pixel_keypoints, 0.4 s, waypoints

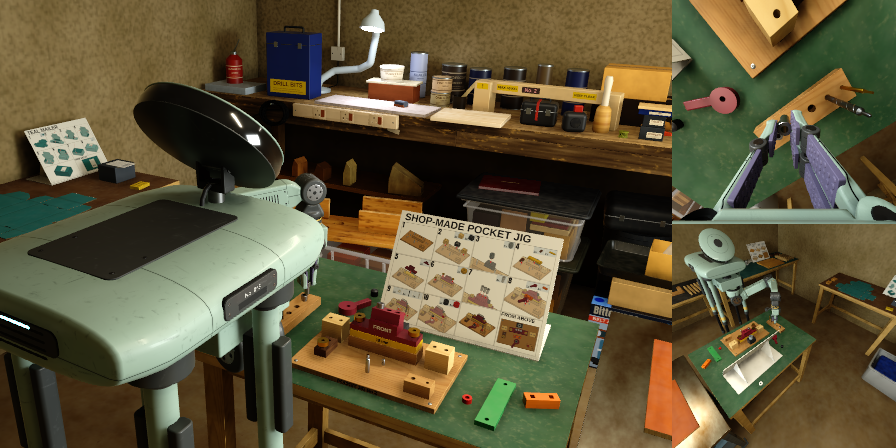R -74 143 1663, -4 94 34, -91 11 -41, 16. Base. Camera 1691, 2 -93 -36

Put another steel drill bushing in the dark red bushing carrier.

R525504473523570468518573467 B500500500
